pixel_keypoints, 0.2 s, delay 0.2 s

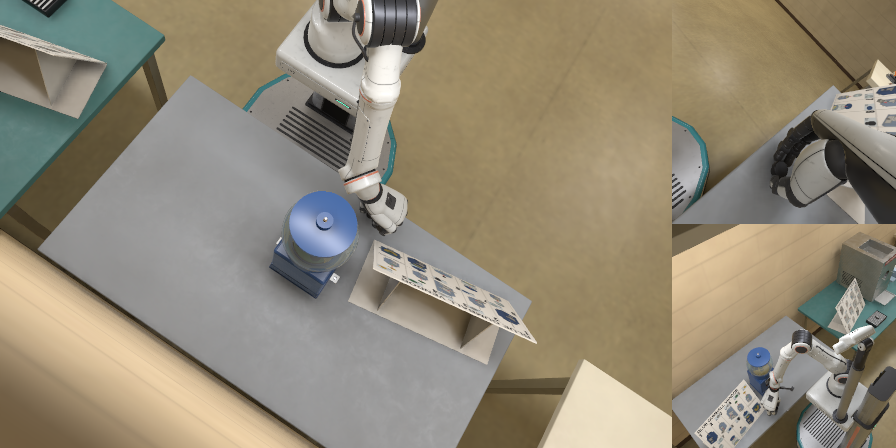R 107 -34 1593, -30 22 93, 92 32 22, 24, tips 21 41 177, 34 86 178, 9 87 177, -14 57 94, -30 55 84. Base. Camera 2263, 14 -28 -95

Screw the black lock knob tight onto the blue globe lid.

R554463495532477497541481494t501515497i499494498m500493498r500500493l501502493 B500500500
